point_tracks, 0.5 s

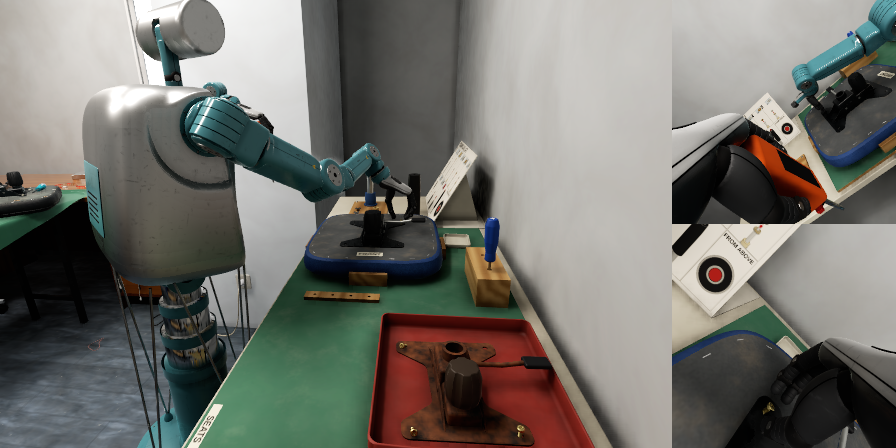R 209 -30 1279, 5 95 32, 99 -1 -12, 24, tips 15 27 124, 24 67 125, 6 66 125. L -267 -292 1366, 26 92 29, -96 22 17, 36, tips 16 -22 124, 21 -73 126, 5 -74 125. Base. Camera 492, -5 -95 -32
0: (399.0, 178.0, 1.241)
1: (392.1, 214.0, 1.282)
2: (405.7, 213.9, 1.276)
3: (0.015, 0.027, 0.124)
4: (0.024, 0.067, 0.125)
5: (0.006, 0.066, 0.125)
10: (247.7, 105.0, 1.331)
11: (251.3, 141.6, 1.370)
12: (266.2, 137.6, 1.361)
13: (0.016, -0.022, 0.124)
14: (0.021, -0.073, 0.126)
15: (0.005, -0.074, 0.125)
base: (0.000, 0.000, 0.000)

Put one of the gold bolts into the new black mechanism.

0: (398.7, 178.0, 1.241)
1: (391.7, 213.8, 1.285)
2: (405.5, 214.2, 1.274)
4: (0.024, 0.066, 0.125)
5: (0.006, 0.067, 0.125)
10: (247.6, 104.7, 1.330)
11: (253.2, 140.8, 1.368)
12: (264.1, 137.8, 1.362)
13: (0.018, -0.052, 0.114)
14: (0.020, -0.050, 0.119)
15: (0.005, -0.067, 0.123)
